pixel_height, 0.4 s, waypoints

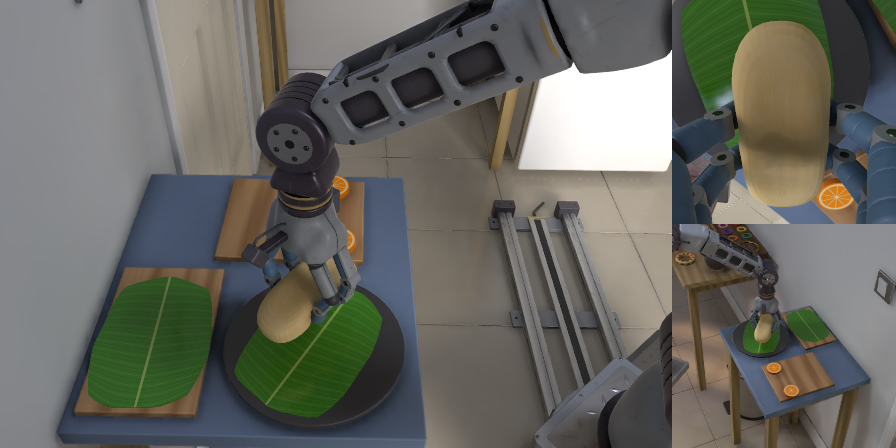R -34 607 521, -1 100 -1, -77 0 64, 44, tips 18 -32 146, 18 28 147, -18 28 146, -18 -31 146. Base. Camera 697, 0 69 73, 100 0 0

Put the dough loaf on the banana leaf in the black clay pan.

R313325049499481499485t500503499i500496499m500496499r500504499 B500500500
